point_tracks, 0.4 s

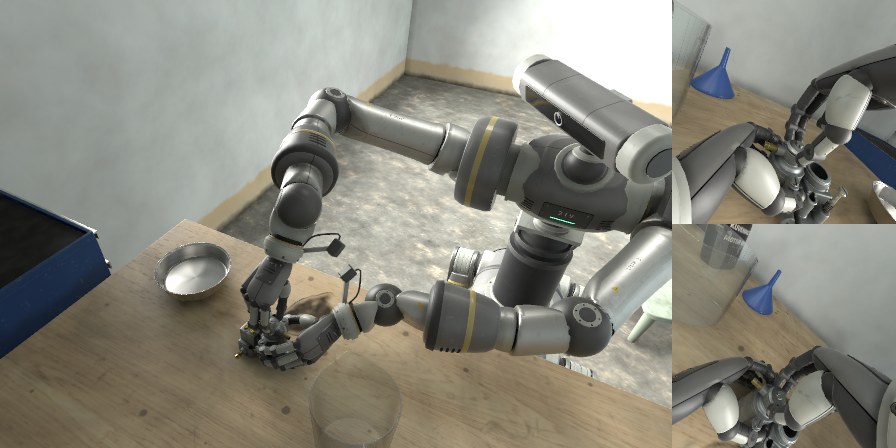R -106 164 738, -4 80 60, -53 49 -69, 20, tips 13 22 104, 20 55 105, 5 54 105, -8 35 51, -18 34 46. L -109 190 766, -88 4 47, 37 -57 74, 55, tips 13 -13 103, 18 -79 105, 3 -80 104, -11 -70 101, -23 -72 92. Camera 669, 2 -78 -62
0: (267.8, 268.0, 0.666)
1: (278.9, 313.5, 0.752)
2: (264.1, 328.8, 0.724)
3: (0.013, 0.022, 0.104)
4: (0.020, 0.055, 0.105)
5: (0.005, 0.054, 0.105)
6: (-0.008, 0.035, 0.051)
7: (-0.018, 0.034, 0.046)
10: (333.0, 338.8, 0.710)
11: (281.8, 317.3, 0.793)
12: (261.5, 349.6, 0.738)
13: (0.013, -0.013, 0.103)
14: (0.018, -0.079, 0.105)
15: (0.003, -0.080, 0.104)
16: (-0.011, -0.070, 0.101)
17: (-0.023, -0.072, 0.092)

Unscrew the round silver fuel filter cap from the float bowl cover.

0: (266.7, 268.0, 0.667)
1: (271.8, 315.7, 0.749)
2: (271.4, 327.2, 0.729)
3: (0.012, 0.028, 0.103)
4: (0.019, 0.052, 0.104)
5: (0.006, 0.051, 0.104)
7: (-0.018, 0.034, 0.045)
10: (332.9, 339.1, 0.709)
11: (279.9, 320.3, 0.788)
12: (263.5, 346.3, 0.744)
13: (0.018, -0.053, 0.090)
14: (0.017, -0.048, 0.101)
15: (0.004, -0.061, 0.102)
16: (-0.011, -0.066, 0.101)
